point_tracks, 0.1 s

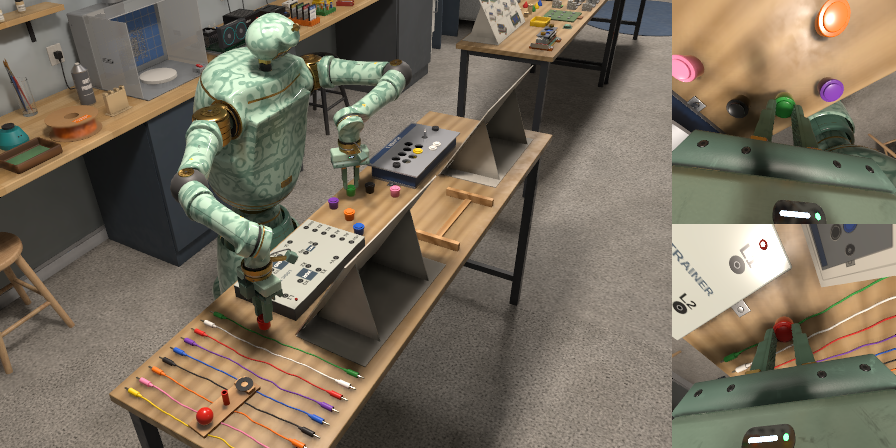R -169 210 1450, 4 83 55, 67 39 -63, 23. L 46 -124 1922, 4 83 56, -98 14 -14, 23. Base. Camera 1035, -5 -83 -56
0: (257.0, 272.2, 1.383)
1: (257.2, 308.1, 1.463)
2: (268.2, 316.9, 1.436)
10: (348.6, 148.3, 1.855)
11: (343.0, 183.9, 1.919)
12: (356.5, 182.0, 1.925)
base: (0.000, 0.000, 0.000)

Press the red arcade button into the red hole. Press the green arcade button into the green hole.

0: (260.4, 256.6, 1.384)
1: (263.0, 295.9, 1.456)
2: (269.2, 299.1, 1.446)
10: (354.0, 132.0, 1.856)
11: (351.7, 167.5, 1.922)
12: (358.1, 166.7, 1.925)
